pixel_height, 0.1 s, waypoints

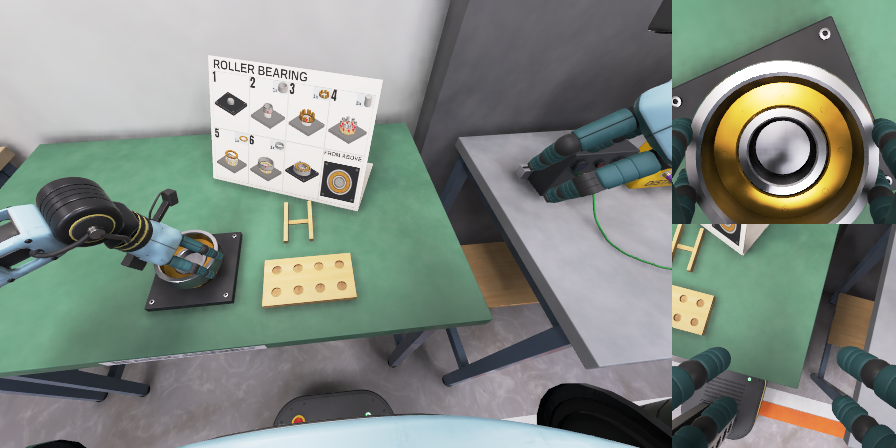R 257 198 220, -15 91 39, 93 0 36, 64, tips 19 -40 124, 19 40 123, -19 40 124, -19 -40 124. L -300 474 271, 9 96 26, 95 0 -32, 111, tips 19 63 130, 19 -65 130, -19 -65 130, -19 63 131. Base. Camera 538, 0 80 60, 100 0 0

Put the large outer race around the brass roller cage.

R574169340501500500501t500500500i500499500m500499501r500499501 L189260047500500500486t498458502i503561498m503561498r503446499 B499500500
